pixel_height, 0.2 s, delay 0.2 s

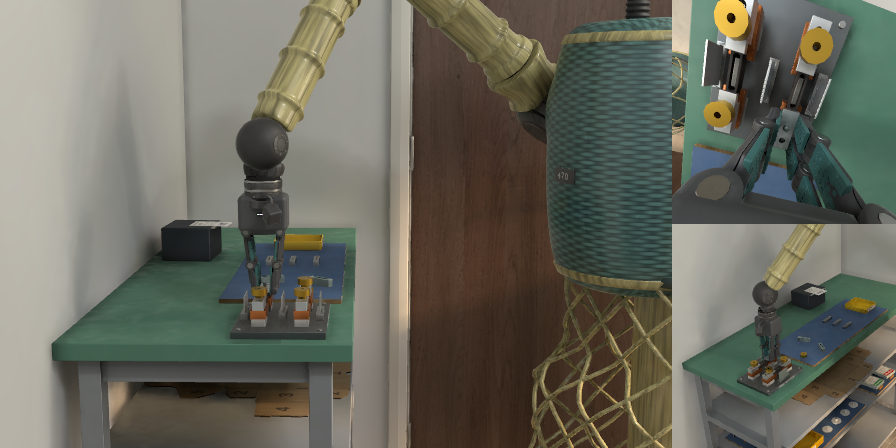R -120 334 1496, 1 100 1, -100 1 3, 18. Camera 394, 0 16 99, 100 0 0

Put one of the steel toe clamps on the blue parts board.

R264270077500500500494
